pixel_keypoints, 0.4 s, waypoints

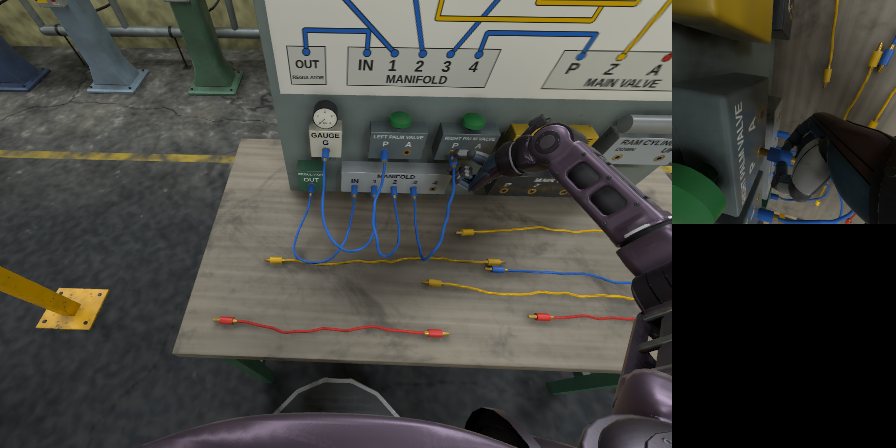R 246 -133 645, -77 -37 52, 17 66 73, 4, tips 12 27 91, 15 48 92, 5 38 53, -9 36 47, -19 35 43. Base. Head 2 56. Camera 1447, 0 -56 -83

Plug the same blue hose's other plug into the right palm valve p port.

R671424509613396512611406504t505525483i506476481m500500500r500500500l500500500 B500500500
